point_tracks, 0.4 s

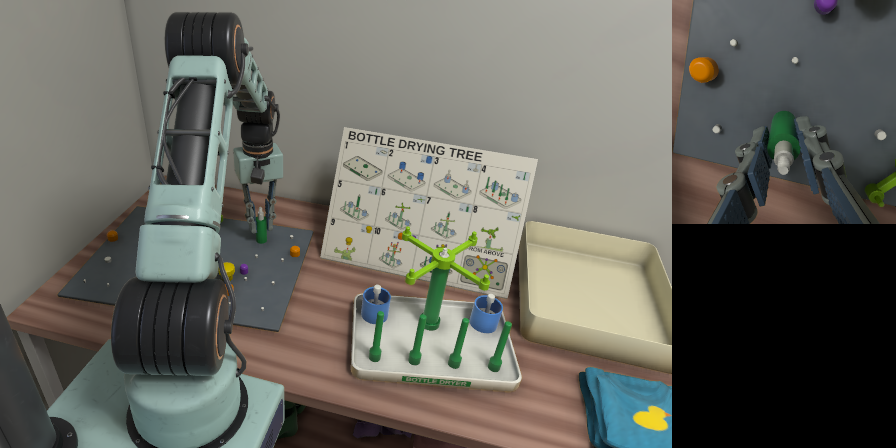R -173 -5 1197, -5 82 57, -93 17 -32, 24. Base. Camera 747, 5 -82 -57
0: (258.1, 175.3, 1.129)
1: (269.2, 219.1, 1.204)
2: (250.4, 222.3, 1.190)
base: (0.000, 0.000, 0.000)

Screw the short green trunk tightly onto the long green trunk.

0: (259.7, 168.6, 1.115)
1: (265.7, 214.2, 1.187)
2: (257.2, 215.8, 1.180)
